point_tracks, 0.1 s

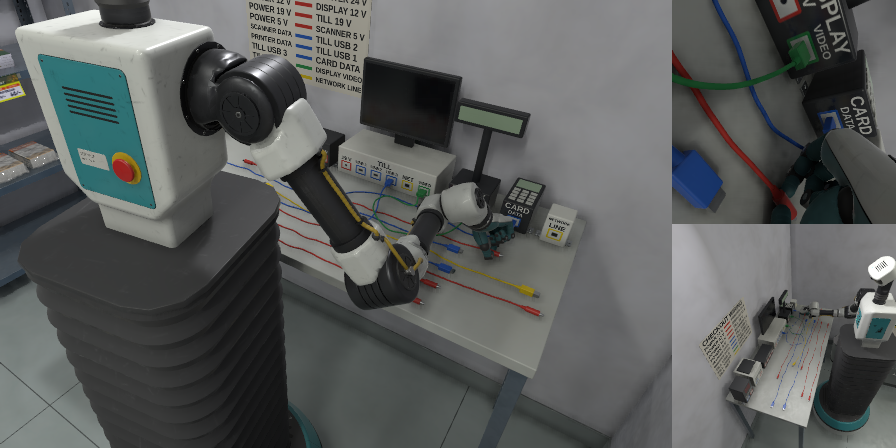R 379 74 1099, 38 87 33, 51 -49 71, 1, tips 18 34 106, 19 56 108, 7 44 69, -10 40 60, -21 40 55. Base. Camera 695, 3 -81 -59
0: (480.1, 210.0, 1.059)
1: (492.6, 256.4, 1.091)
2: (495.0, 251.6, 1.106)
3: (0.018, 0.034, 0.106)
4: (0.019, 0.056, 0.108)
5: (0.007, 0.044, 0.069)
6: (-0.010, 0.040, 0.060)
7: (-0.021, 0.040, 0.055)
base: (0.000, 0.000, 0.000)

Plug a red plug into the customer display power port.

0: (480.4, 209.2, 1.058)
1: (493.0, 255.5, 1.090)
2: (495.2, 251.0, 1.104)
3: (0.019, 0.039, 0.103)
4: (0.020, 0.051, 0.105)
5: (0.007, 0.044, 0.067)
6: (-0.010, 0.040, 0.058)
7: (-0.021, 0.040, 0.053)
